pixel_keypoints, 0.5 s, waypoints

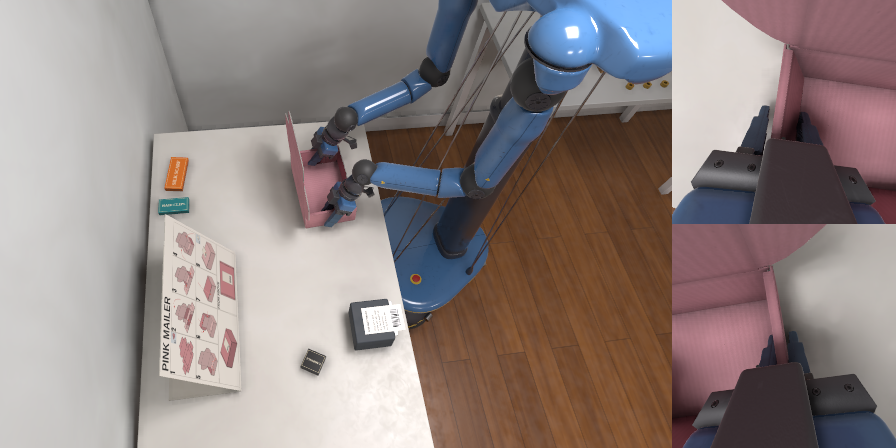R -84 -223 1710, -52 47 72, -23 -88 41, 16. L -26 -22 1587, -50 58 65, -21 -81 55, 42. Base. Camera 2180, 5 -50 -87

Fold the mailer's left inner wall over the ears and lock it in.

R491377508475410510474401507 L508457503489487497491498508 B500501501
